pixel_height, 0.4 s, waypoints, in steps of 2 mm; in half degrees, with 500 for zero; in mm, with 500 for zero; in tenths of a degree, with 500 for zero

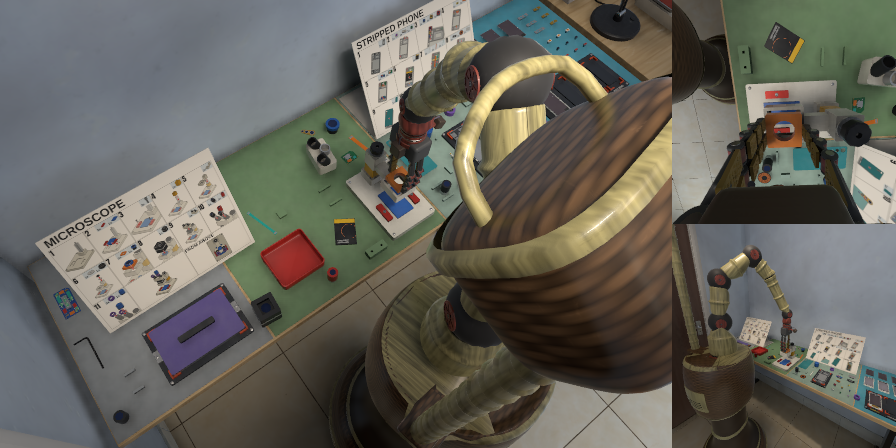R 200 1140 732, 0 100 0, -59 0 81, 55. Base. Camera 2092, 3 89 46, 100 -3 0

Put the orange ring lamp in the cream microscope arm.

R400175474500500500491 B500500500
